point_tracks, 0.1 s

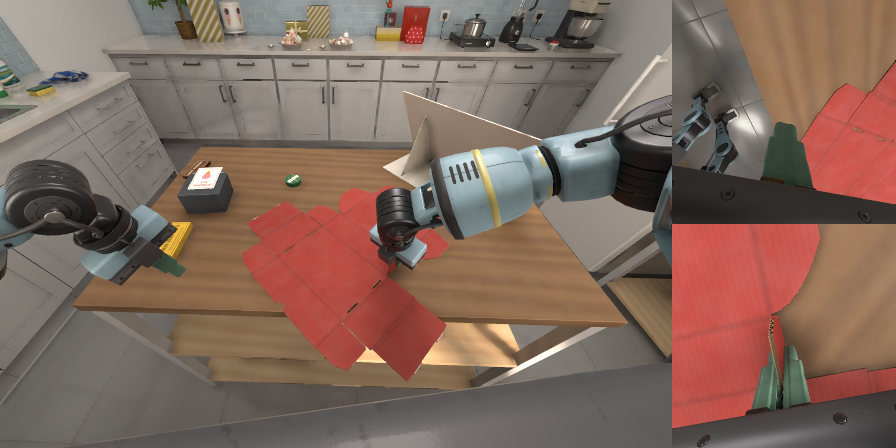R 149 89 602, 21 50 84, 70 52 -49, 2. L -300 84 463, 18 56 81, 51 -76 41, 0. Base. Head -7 46. Camera 533, 0 -69 -72
0: (395.8, 236.9, 0.501)
1: (392.5, 256.7, 0.607)
2: (400.0, 262.1, 0.596)
10: (117.5, 234.7, 0.365)
11: (178.7, 263.6, 0.467)
12: (170.4, 272.5, 0.459)
base: (0.000, 0.000, 0.000)
head: (-0.115, 0.804)

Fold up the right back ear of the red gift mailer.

0: (400.8, 229.3, 0.516)
1: (394.7, 249.4, 0.623)
2: (402.0, 253.2, 0.615)
10: (118.0, 234.8, 0.366)
11: (178.9, 263.7, 0.467)
12: (170.7, 272.6, 0.459)
